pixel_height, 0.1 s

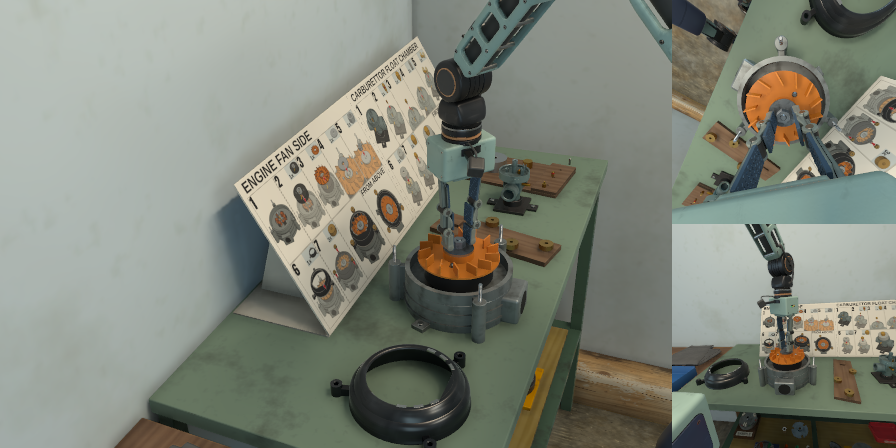R 170 665 1101, 0 100 1, -92 0 -39, 29. Base. Camera 807, -3 50 87, 100 6 0

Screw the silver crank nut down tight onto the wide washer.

R458233142500445500500 B500500500
